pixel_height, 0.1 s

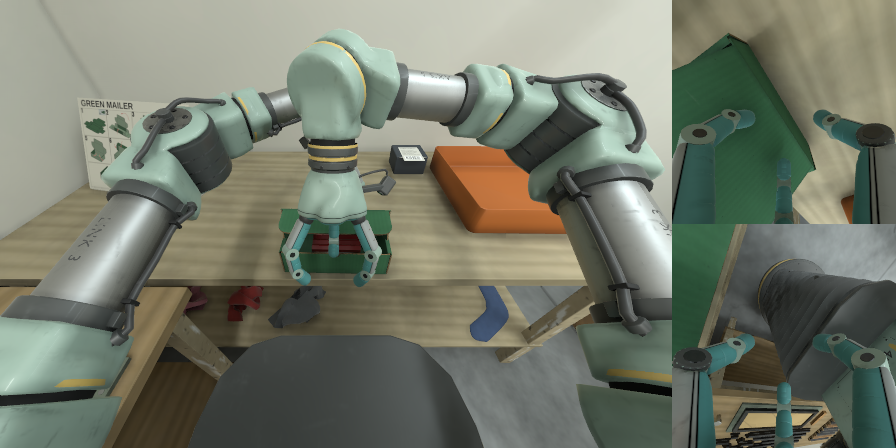R -5 278 209, -1 96 -28, -2 -28 -96, 74, tips 0 -45 146, 38 23 147, -39 22 147. L 2 330 478, 0 100 0, 2 0 100, 74, tips 0 45 146, 38 -23 147, -39 -22 147. Base. Head 0 42. Camera 456, 0 67 74, 100 0 0

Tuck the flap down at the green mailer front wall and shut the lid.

R332260171500501500499t500500500i500500500m500500500 L336198113500500500501i500500500m501500500 B500500500 E501500
